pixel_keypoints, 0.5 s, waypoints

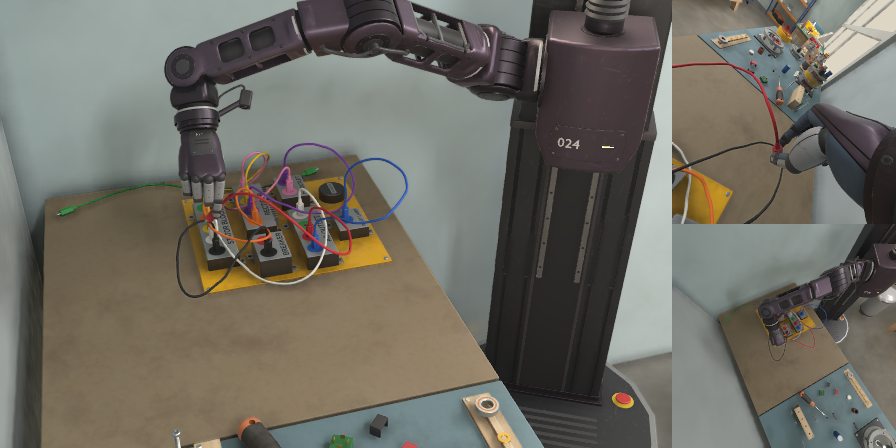R -178 -23 1231, -2 85 52, 23 51 -83, 3, tips 13 28 104, 13 48 106, 6 38 53, -9 36 47, -18 35 43. Base. Camera 829, -1 -84 -55

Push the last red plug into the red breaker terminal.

R365335537396432534396440537t499512496i502488496m500500500r500500500l501499501 B500500500
